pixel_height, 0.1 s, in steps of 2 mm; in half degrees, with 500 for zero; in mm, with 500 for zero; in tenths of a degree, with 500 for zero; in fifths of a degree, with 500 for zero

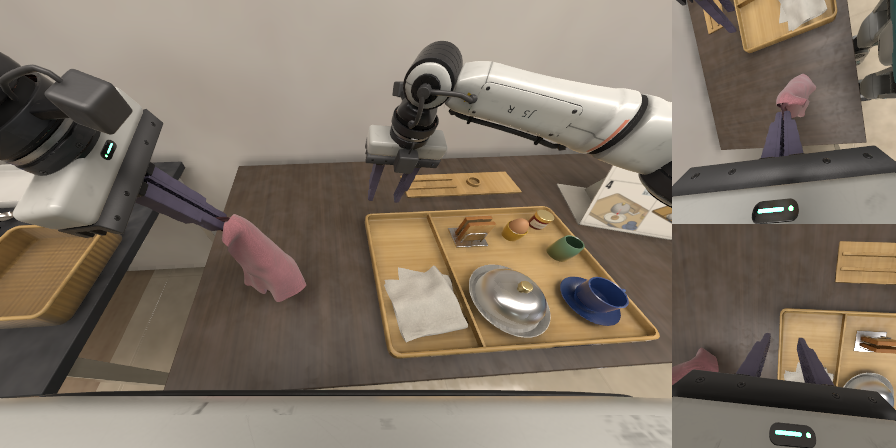R 112 364 375, -5 98 17, 100 6 -4, 50. L -182 258 211, 24 93 27, 2 28 -96, 3. Base. Head 0 52. Camera 1364, 0 78 62, 100 0 0

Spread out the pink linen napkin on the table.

R383194500 L214209561503499497503 B500500500 E501500
